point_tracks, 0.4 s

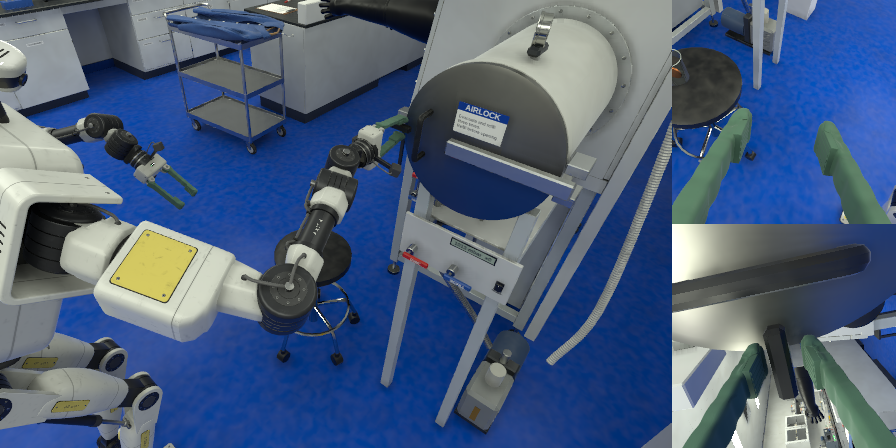R 167 -254 1105, 62 -49 61, -6 74 67, 32. L -490 -86 1362, 73 65 23, -32 61 -73, 58. Camera 1788, 3 -76 -65
0: (372.3, 144.2, 1.033)
1: (399.7, 118.0, 1.088)
2: (396.6, 135.7, 1.123)
10: (154.4, 171.7, 1.335)
11: (177.7, 203.4, 1.333)
12: (191.6, 189.9, 1.390)

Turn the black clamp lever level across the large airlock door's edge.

0: (367.7, 146.2, 1.021)
1: (395.8, 118.6, 1.075)
2: (392.5, 138.9, 1.114)
10: (154.3, 171.6, 1.335)
11: (177.6, 203.4, 1.333)
12: (191.6, 189.8, 1.390)
